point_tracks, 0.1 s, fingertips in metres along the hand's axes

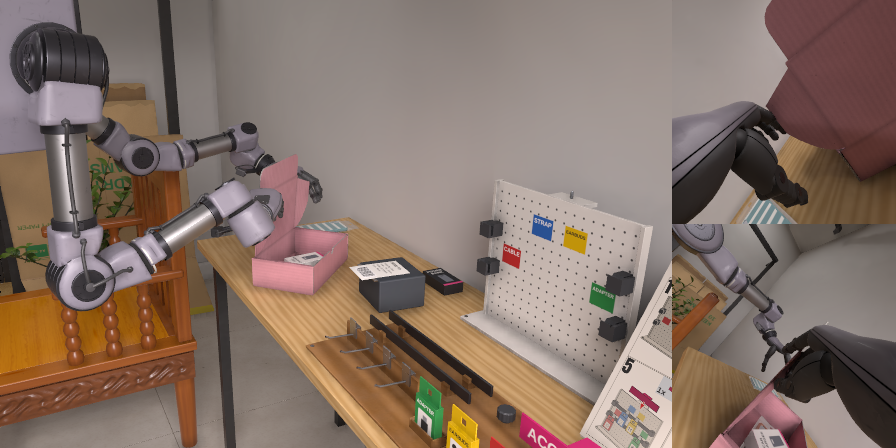R -171 -9 1394, 5 42 90, -2 -90 43, 20, tips 15 42 124, 26 105 124, 5 48 124, -11 51 121, -29 52 109. L -96 -56 1675, 41 90 14, -85 32 40, 80, tips 15 1 125, 25 -95 126, 5 -94 125, -15 -95 122, -38 -93 108. Base. Camera 588, 0 -95 -31
0: (251.9, 194.8, 1.285)
1: (260.9, 226.8, 1.385)
2: (261.4, 211.3, 1.402)
3 thumb: (0.015, 0.042, 0.124)
4 index: (0.026, 0.105, 0.124)
5 middle: (0.005, 0.048, 0.124)
6 ring: (-0.011, 0.051, 0.121)
7 little: (-0.029, 0.052, 0.109)
10: (282.2, 163.1, 1.659)
11: (285.5, 208.8, 1.695)
12: (315.5, 196.6, 1.655)
13 thumb: (0.015, 0.001, 0.125)
14 index: (0.025, -0.095, 0.126)
15 middle: (0.005, -0.094, 0.125)
16 ring: (-0.015, -0.095, 0.122)
17 little: (-0.038, -0.093, 0.108)
base: (0.000, 0.000, 0.000)

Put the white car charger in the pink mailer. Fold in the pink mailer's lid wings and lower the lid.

0: (252.5, 194.7, 1.287)
1: (261.2, 226.9, 1.386)
2: (261.8, 211.6, 1.403)
3 thumb: (0.016, 0.044, 0.123)
4 index: (0.026, 0.112, 0.121)
5 middle: (0.005, 0.049, 0.125)
6 ring: (-0.011, 0.051, 0.122)
7 little: (-0.029, 0.052, 0.110)
10: (281.9, 163.7, 1.653)
11: (285.4, 209.4, 1.690)
12: (315.4, 197.2, 1.649)
13 thumb: (0.015, 0.001, 0.124)
14 index: (0.025, -0.095, 0.125)
16 ring: (-0.015, -0.094, 0.122)
